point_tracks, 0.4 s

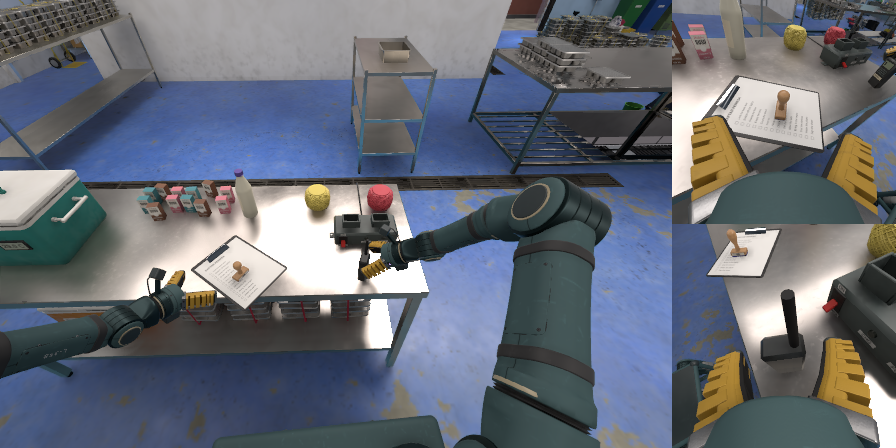R 101 110 850, -75 26 60, 30 -67 68, 70. L -375 167 761, 46 -27 84, 86 36 -36, 87. Camera 772, 0 -70 -71
0: (403.2, 250.9, 0.778)
1: (364.6, 270.4, 0.820)
2: (371.1, 248.1, 0.880)
10: (154.6, 306.6, 0.660)
11: (212.5, 292.3, 0.742)
12: (185.7, 275.3, 0.780)

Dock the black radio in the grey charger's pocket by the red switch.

0: (396.5, 252.6, 0.789)
1: (360.3, 266.8, 0.844)
2: (364.4, 253.9, 0.880)
10: (154.5, 306.7, 0.660)
11: (212.4, 292.3, 0.742)
12: (185.5, 275.3, 0.780)
